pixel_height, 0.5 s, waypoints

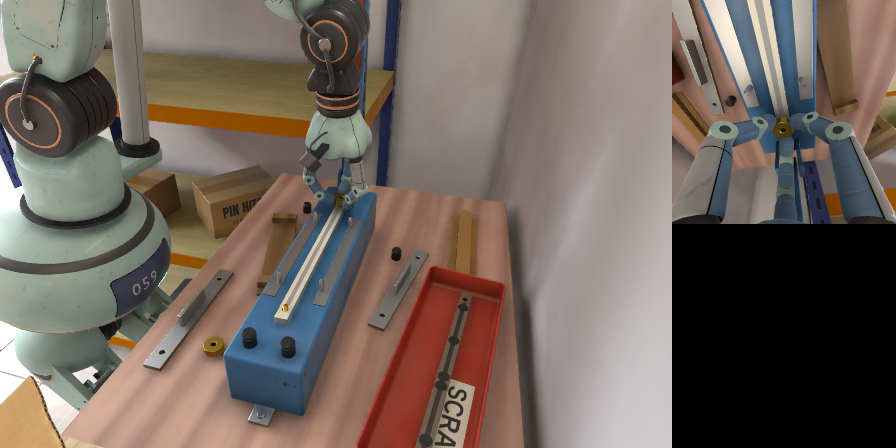R 10 351 629, 4 99 14, -58 -9 81, 21, tips 0 -19 146, 15 8 146, -15 12 147. Base. Camera 453, 0 54 84, 100 -1 0

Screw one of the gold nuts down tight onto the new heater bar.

R340194102504617516480t500519491i474493485m519478484 B500500500
